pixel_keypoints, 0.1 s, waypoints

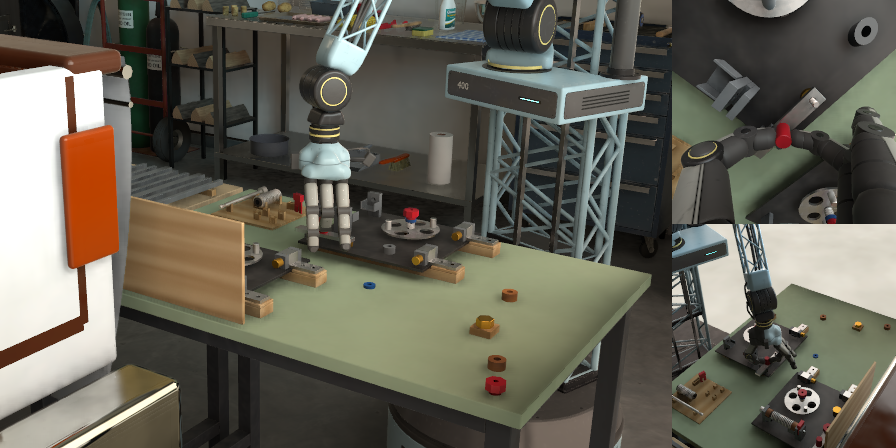R -27 6 1947, -2 96 29, 14 29 -95, 12, tips 0 -20 157, 30 102 174, 0 16 159, -30 94 176. Base. Camera 674, 2 -95 -32

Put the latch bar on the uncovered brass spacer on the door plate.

R487416500485501497486506503t500504498i500503498m500493496r500501500 B500500500
